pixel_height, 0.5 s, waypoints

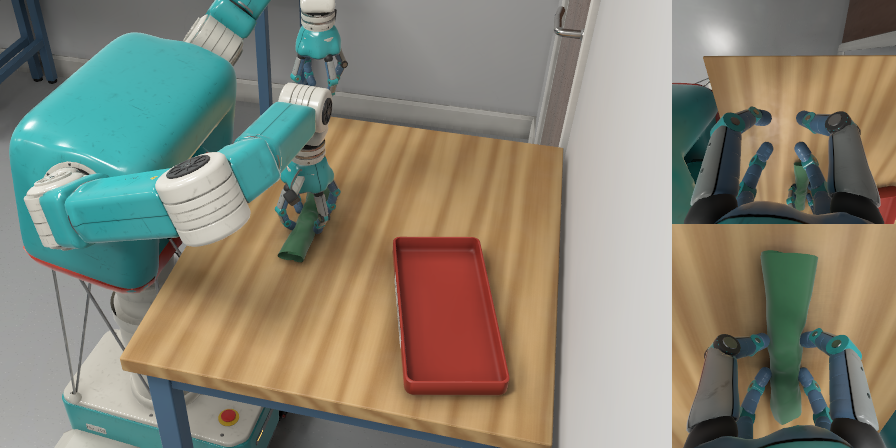R -41 837 1036, 1 100 0, -51 0 86, 47, tips 0 -30 123, 31 0 123, 0 31 123, -30 0 123. L -26 746 1313, 1 100 0, 86 -1 52, 41, tips 0 27 123, 27 0 123, 0 -27 123, -27 0 123. Camera 856, 0 64 77, 100 -1 0

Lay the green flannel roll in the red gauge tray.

R307217016500500500469t500532487i458500480m500458479r541500480 L318086110500500500499t500500500i500500500m500500500r499500500
